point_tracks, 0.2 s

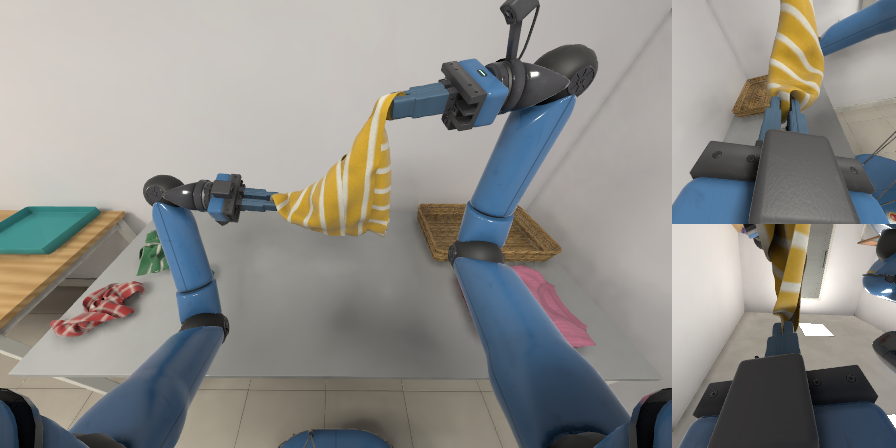R 90 -170 321, -99 16 3, 12 83 -54, 2. L -140 -50 500, 99 7 11, -2 92 -39, 13. Base. Head 0 42. Camera 1601, 0 -74 -67
0: (482.1, 90.0, 0.317)
1: (395.9, 100.3, 0.327)
2: (400.0, 108.6, 0.315)
10: (216.1, 196.0, 0.487)
11: (271.5, 207.1, 0.494)
12: (273.4, 194.1, 0.506)
base: (0.000, 0.000, 0.000)
head: (0.000, 0.734)

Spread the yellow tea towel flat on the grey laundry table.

0: (482.2, 90.0, 0.317)
1: (396.1, 100.6, 0.326)
2: (399.9, 108.1, 0.315)
10: (215.9, 195.9, 0.486)
11: (270.6, 211.8, 0.488)
12: (274.0, 189.7, 0.510)
head: (0.000, 0.736)
